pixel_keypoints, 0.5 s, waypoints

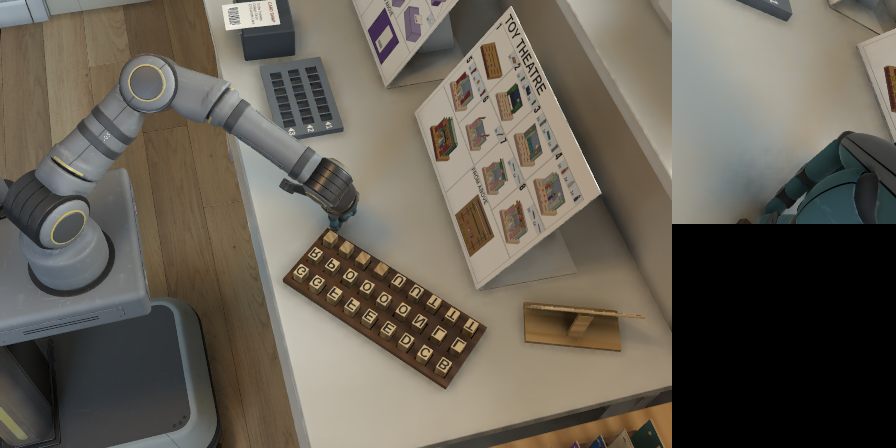R 3 2 1474, -17 70 70, 54 -53 65, 0, tips 12 35 104, 13 47 105, 5 37 62. Base. Camera 1255, 3 -54 -84

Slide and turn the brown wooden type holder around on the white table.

R468460480459541478464527482t501495501i500500500m500500500 B500500500
